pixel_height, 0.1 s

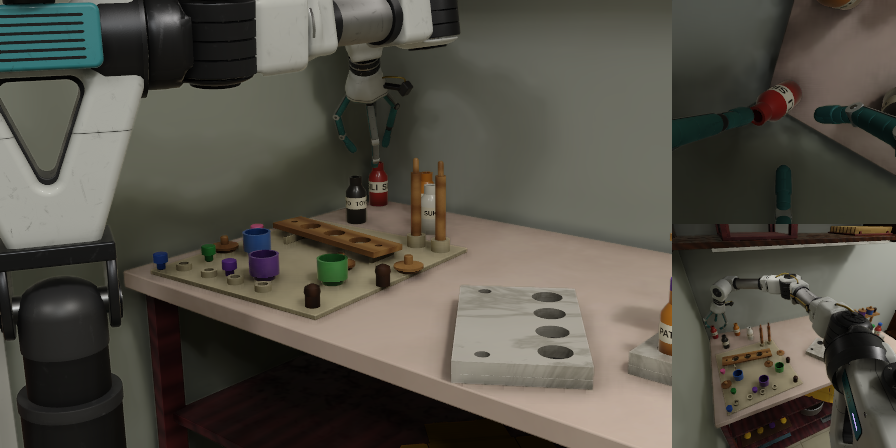R 63 340 1837, 6 88 47, -78 33 -52, 63, tips 0 -38 200, 33 19 200, -33 18 200. Base. Camera 467, -1 26 97, 100 3 0

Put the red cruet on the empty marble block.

R382151127500504500499t500500500i500500500m500500500 B504497512
